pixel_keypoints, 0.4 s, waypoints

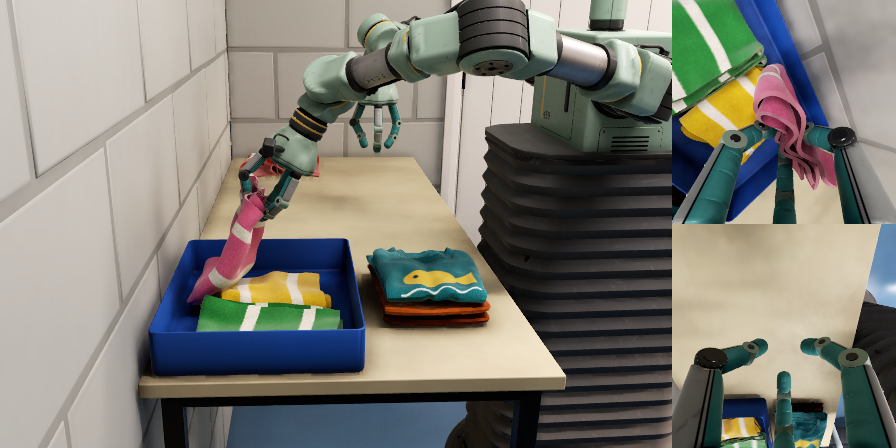R 92 -184 1570, -1 95 31, 87 16 -47, 44, tips 0 -30 147, 26 15 147, -26 15 146. L -130 -25 1147, -52 83 23, -85 -47 -24, 12, tips 0 17 147, 10 -7 147, -11 -5 147. Base. Camera 506, 1 -95 -31

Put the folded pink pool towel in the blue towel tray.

R540299500528376499550381501t500500500i500500500m500500500 L493432519449512518458521516t500482491i480513486m522511485 B500500500
